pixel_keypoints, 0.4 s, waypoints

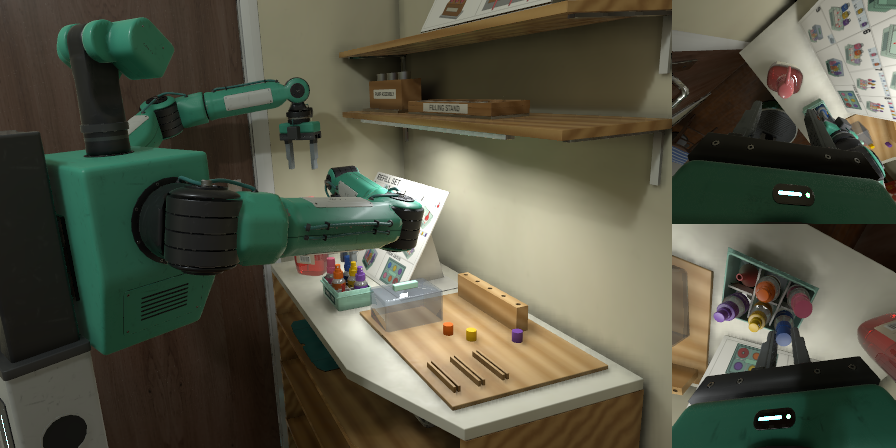R 34 90 1444, 6 97 24, -76 -11 64, 21. L -95 -170 1565, 7 97 25, 90 5 -44, 64. Base. Camera 1347, -6 -97 -25

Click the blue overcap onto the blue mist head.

R507481504513548508508546499 L463348501 B500500500
